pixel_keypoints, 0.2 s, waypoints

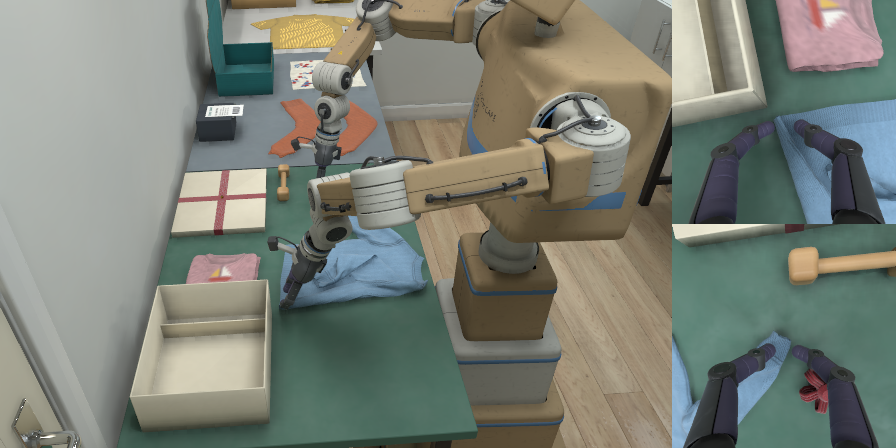R -47 -87 1533, -16 82 55, 5 -55 84, 18, tips 0 -18 146, 0 17 147. L -104 148 1222, -40 66 64, 10 -66 74, 22, tips 0 20 146, 0 -19 146. Base. Camera 1694, -1 -80 -60

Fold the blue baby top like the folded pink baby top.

R489392505481459502484446507t500499499i500500500 L471555502451593504448620501t500500500i500500500 B500500500
